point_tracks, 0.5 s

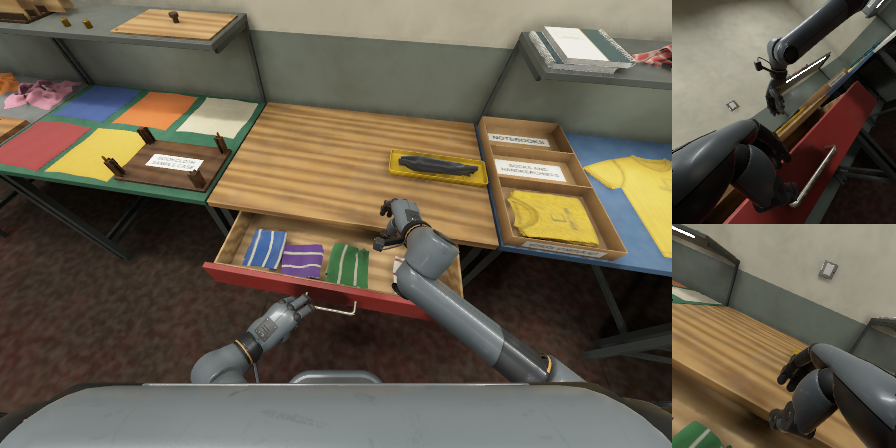R 130 -5 669, -23 24 94, 16 -95 28, 34, tips 16 21 123, 26 72 124, 6 72 124, -13 40 66. L -81 224 635, 39 6 92, -55 81 18, 28, tips 17 -24 124, 25 -69 125, 6 -69 125, -13 -41 67. Base. Head 0 55. Camera 1406, 0 -57 -82
0: (407.2, 207.6, 0.556)
1: (383.6, 231.2, 0.662)
2: (385.7, 211.6, 0.677)
3: (0.016, 0.021, 0.123)
4: (0.026, 0.072, 0.124)
5: (0.006, 0.072, 0.124)
6: (-0.013, 0.040, 0.066)
10: (272.7, 328.3, 0.525)
11: (297.5, 320.1, 0.639)
12: (307.6, 305.7, 0.630)
13: (0.017, -0.024, 0.124)
14: (0.025, -0.069, 0.125)
15: (0.006, -0.069, 0.125)
16: (-0.013, -0.041, 0.067)
base: (0.000, 0.000, 0.000)
head: (-0.001, 0.959)

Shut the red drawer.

0: (407.3, 207.6, 0.556)
1: (383.7, 231.2, 0.662)
2: (385.8, 211.5, 0.677)
3: (0.016, 0.022, 0.123)
6: (-0.013, 0.041, 0.066)
10: (280.0, 341.9, 0.549)
11: (306.7, 321.8, 0.662)
12: (313.2, 308.2, 0.645)
13: (0.017, -0.025, 0.124)
14: (0.026, -0.069, 0.125)
